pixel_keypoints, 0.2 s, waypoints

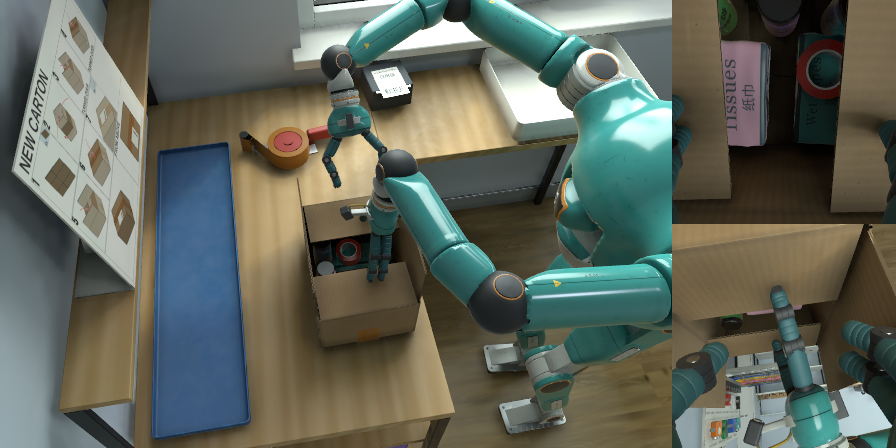R 48 -100 1210, 19 96 19, 98 -19 0, 76, tips 0 -47 146, 12 46 147, -12 46 147. L 71 44 1198, -15 59 79, -14 -80 58, 126, tips 0 75 145, 12 -74 147, -12 -73 147. Base. Camera 1144, -2 -58 -81

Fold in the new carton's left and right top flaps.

R508342491500432493535422500t500511500i500488500m500488500 L545479502527489502539575502t500500500i500500500m500506502 B500500500
